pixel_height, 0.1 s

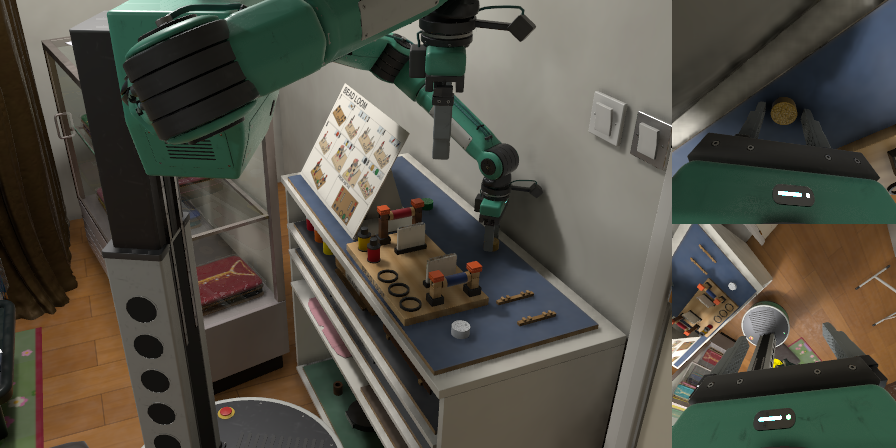R 132 353 876, 0 100 0, -14 0 -99, 110. L 357 877 1472, 0 100 0, -40 0 -92, 53. Base. Camera 911, -1 49 87, 100 2 0

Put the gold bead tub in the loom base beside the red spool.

R440131559500500500500 L490240031500500500500 B500500500
